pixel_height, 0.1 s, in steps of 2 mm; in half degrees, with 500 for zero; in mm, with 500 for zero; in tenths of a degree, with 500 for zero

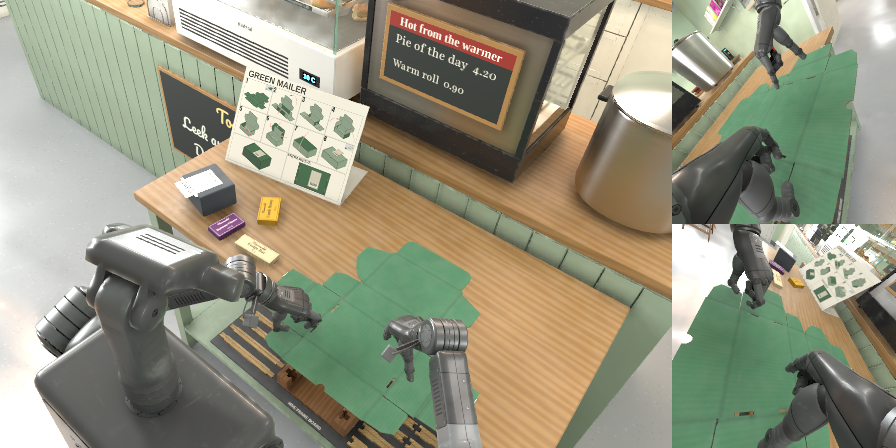R 185 1042 665, 0 100 -3, -39 2 92, 70, tips 15 -12 123, 16 101 125, 7 44 75, -10 40 66, -22 39 60. L -42 1079 751, 8 100 1, -99 8 -12, 20, tips 16 -23 106, 17 -71 106, 7 -44 72, -10 -40 64, -21 -39 58. Base. Camera 1896, 3 70 72, 100 -5 0

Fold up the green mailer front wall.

R389345428502481500501t500500500i500504499m500500500r500500500l500500500 L294342408501506495509t500506500i499494501m500500502r500500502l500500501 B500500500
